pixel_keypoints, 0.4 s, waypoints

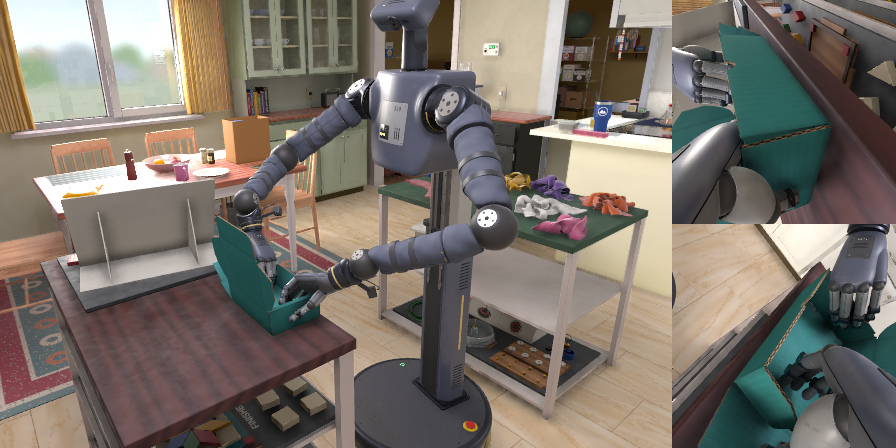R -213 157 1361, -21 92 33, 65 38 -65, 63, tips 14 9 124, 21 84 126, 4 90 126, -13 85 122, -28 87 109. L -108 225 1184, -61 75 -25, 61 25 -75, 3, tips 14 -39 125, 20 -57 125, 4 -58 125, -13 -57 122, -28 -56 109. Base. Camera 1468, -2 -94 -34

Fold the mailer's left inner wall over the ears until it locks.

R438518515429571511441585509t500500500i500500500m500500500r500500500l500500500 L487583504460643507457640503t505465482i499518493m500508497r502506498l501501500 B500500500
